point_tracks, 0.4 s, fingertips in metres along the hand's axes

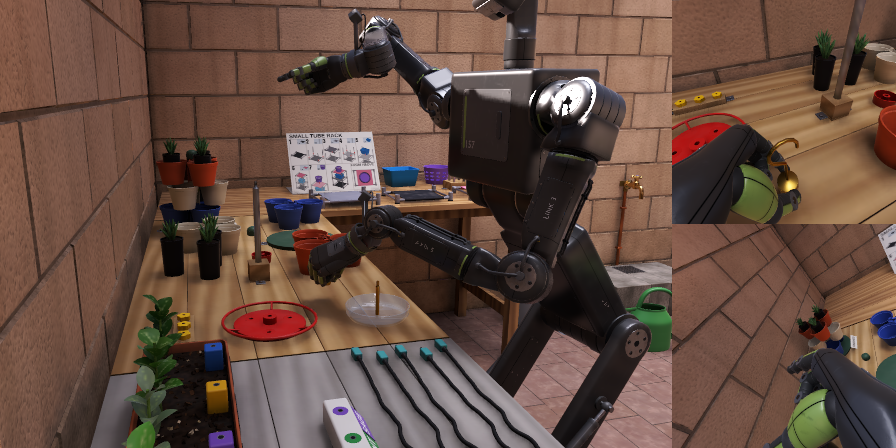R -115 -350 1354, -91 31 -27, -32 -13 94, 72, tips 15 -12 123, 15 105 124, 6 44 75, -10 40 67, -21 39 60. L -24 122 1295, -8 69 72, 99 -3 14, 10, tips 16 -29 124, 15 -64 125, 6 -44 70, -10 -40 62, -21 -39 56. Base. Camera 469, 0 -97 -23
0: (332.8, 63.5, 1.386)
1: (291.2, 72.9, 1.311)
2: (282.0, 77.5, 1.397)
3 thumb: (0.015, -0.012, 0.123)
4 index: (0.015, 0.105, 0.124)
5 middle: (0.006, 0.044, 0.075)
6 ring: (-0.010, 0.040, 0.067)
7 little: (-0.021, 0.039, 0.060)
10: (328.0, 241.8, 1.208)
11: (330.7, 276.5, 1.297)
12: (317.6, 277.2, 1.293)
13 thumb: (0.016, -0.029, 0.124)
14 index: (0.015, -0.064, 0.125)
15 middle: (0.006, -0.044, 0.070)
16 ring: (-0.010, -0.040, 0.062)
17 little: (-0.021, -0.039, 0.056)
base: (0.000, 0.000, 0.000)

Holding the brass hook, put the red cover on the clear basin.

0: (332.9, 63.3, 1.385)
1: (291.3, 72.7, 1.310)
2: (282.1, 77.3, 1.396)
4 index: (0.016, 0.106, 0.124)
5 middle: (0.006, 0.043, 0.075)
6 ring: (-0.010, 0.040, 0.066)
10: (342.2, 244.9, 1.109)
11: (339.1, 282.1, 1.198)
12: (329.8, 282.8, 1.193)
13 thumb: (0.018, -0.047, 0.118)
14 index: (0.018, -0.045, 0.119)
15 middle: (0.006, -0.044, 0.066)
16 ring: (-0.010, -0.041, 0.058)
17 little: (-0.021, -0.040, 0.053)
